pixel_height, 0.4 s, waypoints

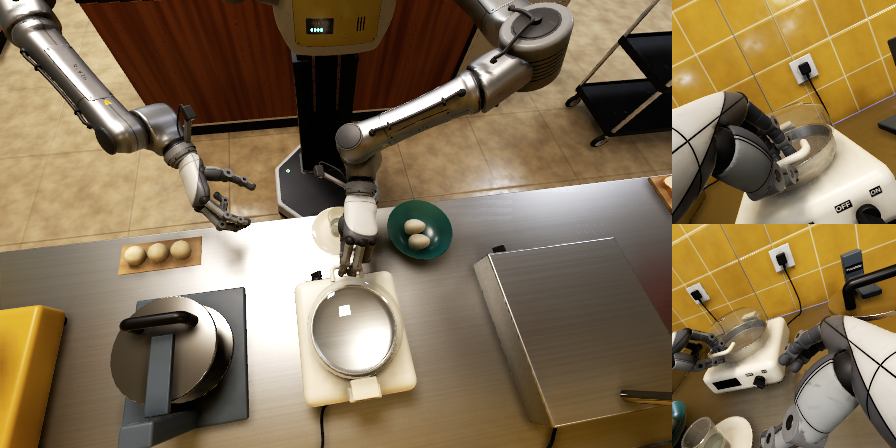R -170 596 334, 83 55 -5, -6 0 -100, 75, tips 11 5 134, 25 96 136, 7 96 136, -11 43 71. L 43 630 209, -14 82 -56, -13 54 83, 5, tips 17 -44 133, 25 -67 136, 6 -62 135, -11 -44 66. Camera 778, 3 90 44, 100 -4 0

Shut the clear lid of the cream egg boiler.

R245202182500500500499t500500500i500500500m500500500r500500500 L345262152500500500519t498512501i500494500m500493500r500501504
